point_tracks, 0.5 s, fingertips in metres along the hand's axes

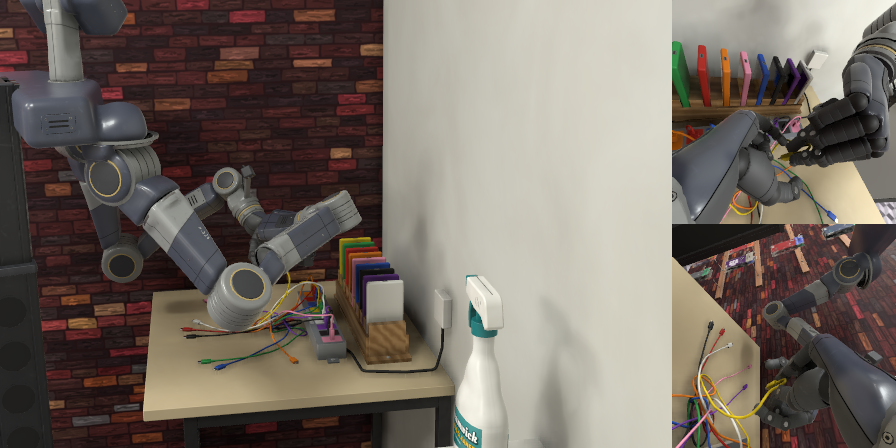R -134 66 1881, -14 55 82, -94 -34 7, 0, tips 14 39 125, 18 54 127, 6 43 67, -10 40 59, -21 40 53. L -136 88 1895, -7 78 -62, -97 -20 -14, 30, tips 16 -16 123, 17 -78 125, 7 -43 69, -10 -41 62, -21 -39 56. Base. Camera 739, -1 -97 -26
0: (276.1, 222.6, 1.783)
1: (275.5, 255.9, 1.881)
2: (266.6, 252.7, 1.882)
3 thumb: (0.014, 0.039, 0.125)
4 index: (0.018, 0.054, 0.127)
5 middle: (0.006, 0.043, 0.067)
6 ring: (-0.010, 0.040, 0.059)
7 little: (-0.021, 0.040, 0.053)
10: (276.4, 220.4, 1.970)
11: (258.7, 262.2, 1.891)
12: (282.0, 266.7, 1.898)
13 thumb: (0.016, -0.016, 0.123)
14 index: (0.017, -0.078, 0.125)
15 middle: (0.007, -0.043, 0.069)
16 ring: (-0.010, -0.041, 0.062)
17 little: (-0.021, -0.039, 0.056)
base: (0.000, 0.000, 0.000)

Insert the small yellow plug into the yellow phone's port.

0: (276.6, 211.3, 1.797)
1: (284.9, 248.6, 1.889)
2: (276.4, 245.7, 1.894)
3 thumb: (0.017, 0.052, 0.120)
4 index: (0.019, 0.038, 0.121)
5 middle: (0.006, 0.044, 0.063)
6 ring: (-0.011, 0.042, 0.057)
7 little: (-0.021, 0.041, 0.052)
10: (276.0, 209.6, 2.008)
11: (260.2, 251.6, 1.928)
12: (292.0, 256.2, 1.947)
13 thumb: (0.015, -0.002, 0.125)
14 index: (0.015, -0.092, 0.125)
15 middle: (0.007, -0.044, 0.074)
16 ring: (-0.010, -0.041, 0.066)
17 little: (-0.021, -0.039, 0.059)
